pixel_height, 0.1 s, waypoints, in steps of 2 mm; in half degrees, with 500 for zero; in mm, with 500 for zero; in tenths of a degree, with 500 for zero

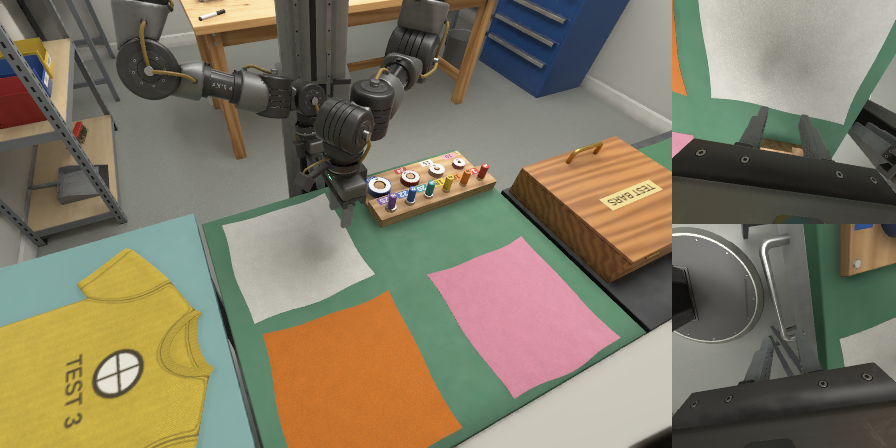R -33 625 674, 13 95 -28, 40 -31 -86, 32. L 22 539 486, 0 100 0, -42 0 91, 43. Base. Camera 1406, 2 76 65, 100 -2 0

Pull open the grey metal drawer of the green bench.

R322181386500500500500 L339212434500498500500 B500500500
